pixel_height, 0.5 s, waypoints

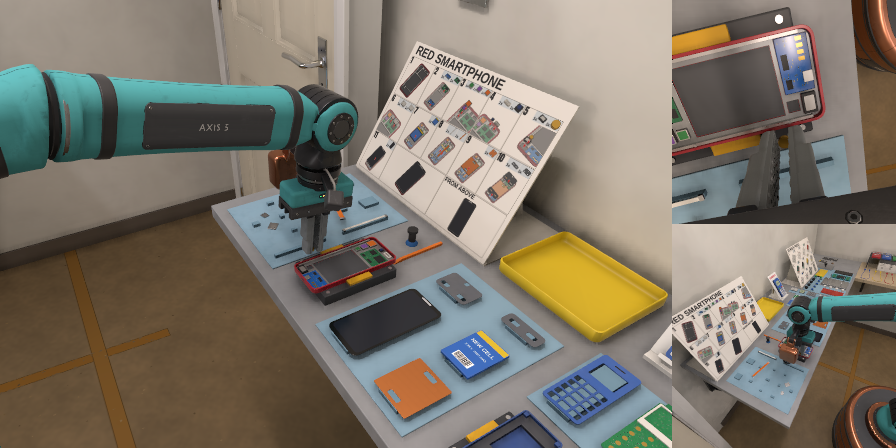R -41 543 728, -9 99 -5, -86 -10 -51, 9. Camera 594, 0 57 82, 100 0 0

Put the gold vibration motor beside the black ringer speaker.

R310254047498500501499
